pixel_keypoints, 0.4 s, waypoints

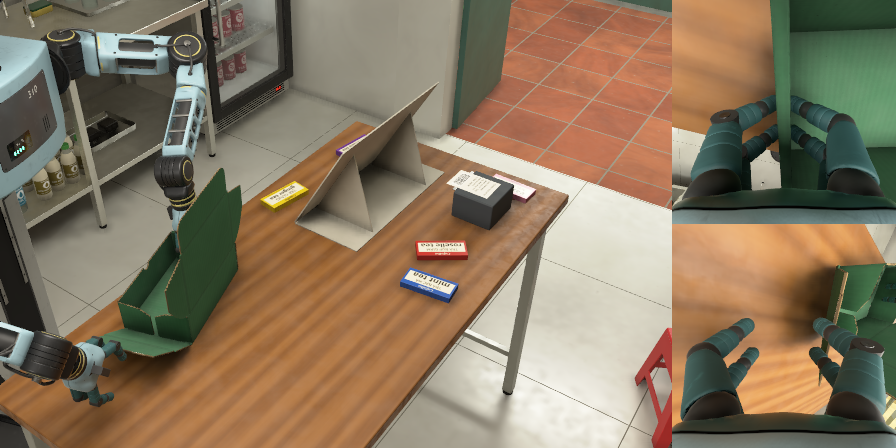R -437 285 1491, 17 32 93, 24 -93 27, 60, tips 19 -38 131, 19 38 131, -19 38 131, -19 -38 131. L -316 64 1833, 17 81 56, -33 58 -75, 3, tips 18 9 128, 19 -10 129, -19 -8 128, -19 11 127. Base. Camera 1984, 0 -79 -61

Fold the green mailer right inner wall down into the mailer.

R261648527i500499500m500500500 L351477501364544502366537500t500477486i500533477m500532476r500470479 B500500500
